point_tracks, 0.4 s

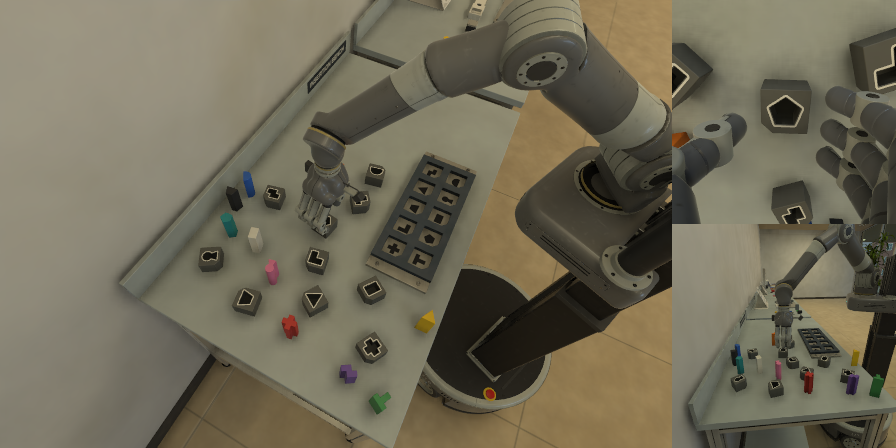R -25 -36 1001, -3 52 85, -62 66 -43, 64, tips 0 -45 176, 30 42 178, 0 42 178, -30 42 178. Base. Camera 927, 3 -52 -85
0: (326.2, 182.1, 0.899)
1: (335.2, 199.8, 1.019)
2: (315.6, 219.9, 0.983)
3: (0.000, -0.045, 0.176)
4: (0.030, 0.042, 0.178)
5: (0.000, 0.042, 0.178)
6: (-0.030, 0.042, 0.178)
base: (0.000, 0.000, 0.000)

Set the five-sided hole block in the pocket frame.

0: (323.6, 192.4, 0.937)
1: (332.3, 208.0, 1.058)
2: (313.6, 228.0, 1.021)
4: (0.030, 0.043, 0.178)
5: (0.000, 0.043, 0.178)
6: (-0.030, 0.043, 0.178)
